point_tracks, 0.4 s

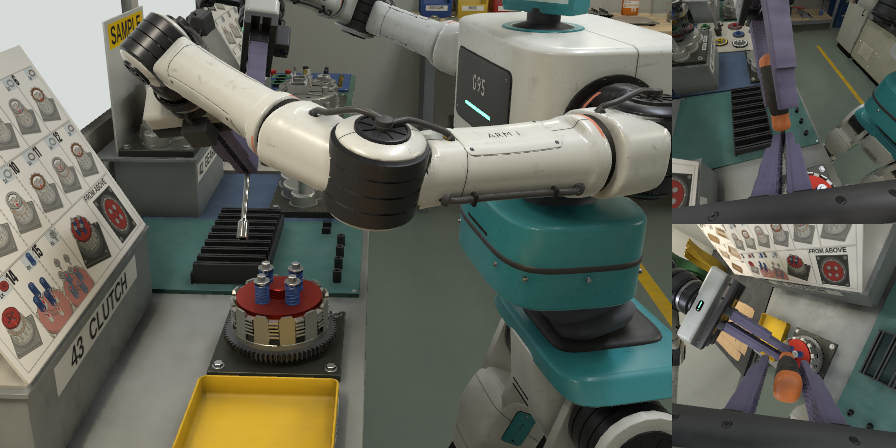R -117 -141 1099, -3 92 -39, -16 38 91, 46. L -122 -84 1069, 26 39 88, 97 -7 -25, 6. Base. Camera 549, 0 -93 -37
0: (256.7, 49.2, 1.146)
1: (252.2, 109.4, 1.069)
2: (249.1, 133.0, 1.129)
10: (208.6, 115.3, 0.963)
11: (253.4, 159.7, 1.066)
12: (235.3, 161.4, 1.072)
base: (0.000, 0.000, 0.000)

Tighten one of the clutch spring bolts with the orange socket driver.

0: (256.9, 49.5, 1.146)
1: (251.2, 117.1, 1.088)
2: (250.0, 126.3, 1.111)
10: (208.7, 115.1, 0.963)
11: (251.4, 159.7, 1.066)
12: (237.5, 161.1, 1.071)
